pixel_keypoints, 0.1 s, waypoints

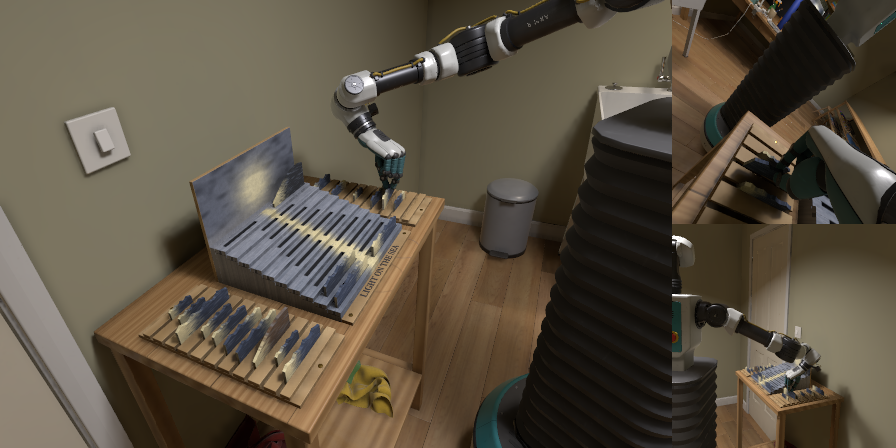R 133 -99 1004, 6 93 36, 84 15 -52, 0, tips 15 39 125, 17 54 126, 6 44 69, -10 40 61, -21 40 55. Base. Camera 1354, -6 -85 -52

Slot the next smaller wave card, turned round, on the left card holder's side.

R546361437547430469553433466t502508497i501492497m500500496r500500498l500500498 B500500501
